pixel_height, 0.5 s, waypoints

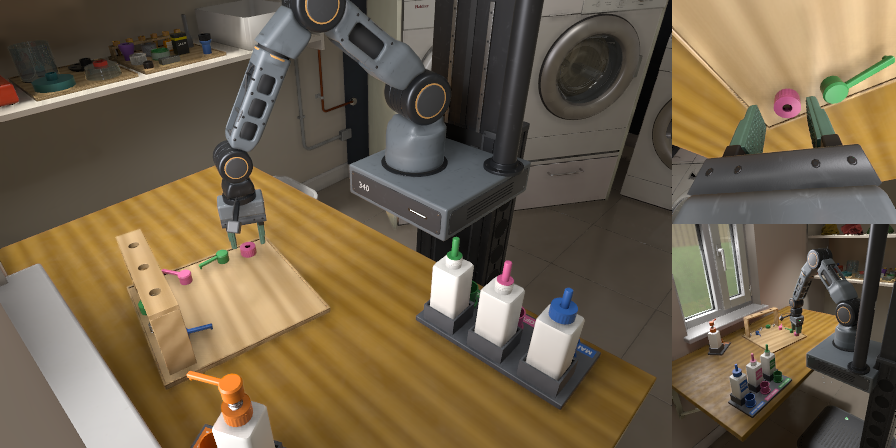R -229 595 865, 1 100 -1, -97 1 -23, 52. Base. Camera 647, -3 55 84, 100 5 0

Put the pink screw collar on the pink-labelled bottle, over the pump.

R245238048500500501500 B500500500
